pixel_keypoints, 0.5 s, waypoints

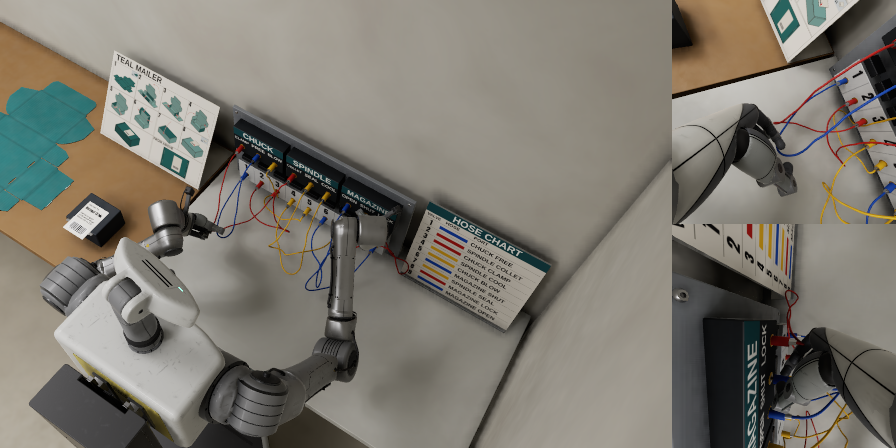R 74 -14 1819, -31 -52 80, 28 75 60, 0, tips 18 38 122, 19 61 123, 7 49 68, -11 47 60. L -339 19 1844, 79 30 53, 53 8 -84, 12, tips 16 -31 122, 18 -71 124, 7 -47 80, -11 -43 72. Base. Camera 1715, 8 -54 -84

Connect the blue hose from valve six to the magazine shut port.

R543519505527480503529492506t504530485i506473481m500499500r500500500 L347489501387509501382507500t500500500i500500500m499499500r500500499 B500500500
